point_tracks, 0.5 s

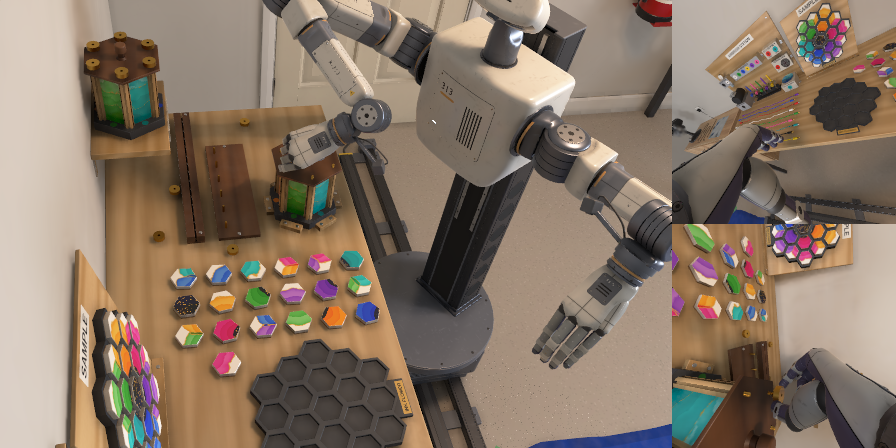R -102 -132 1485, -54 14 83, -72 44 -54, 10, tips 15 29 124, 16 64 125, 7 45 62, -10 42 56, -22 42 51. L 366 173 1100, -11 66 74, 76 -42 49, 96, tips 15 12 123, 21 -106 124, 4 -106 125, -13 -107 122, -28 -104 102. Base. Camera 1197, 11 -66 -74
0: (316.5, 149.8, 1.385)
1: (293.3, 159.5, 1.493)
2: (282.8, 164.9, 1.477)
3: (0.015, 0.029, 0.124)
4: (0.016, 0.064, 0.125)
5: (0.007, 0.045, 0.062)
6: (-0.010, 0.042, 0.056)
7: (-0.022, 0.042, 0.051)
10: (591.2, 286.4, 1.012)
11: (583.6, 313.3, 1.129)
12: (540.3, 349.5, 1.072)
13: (0.015, 0.012, 0.123)
14: (0.021, -0.106, 0.124)
15: (0.004, -0.106, 0.125)
16: (-0.013, -0.107, 0.122)
17: (-0.028, -0.104, 0.102)
base: (0.000, 0.000, 0.000)

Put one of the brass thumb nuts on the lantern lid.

0: (314.2, 151.5, 1.391)
1: (289.5, 162.0, 1.496)
2: (282.5, 165.6, 1.486)
3: (0.016, 0.040, 0.121)
4: (0.017, 0.053, 0.122)
5: (0.007, 0.044, 0.063)
10: (591.2, 286.2, 1.012)
11: (583.6, 313.1, 1.129)
12: (540.3, 349.3, 1.072)
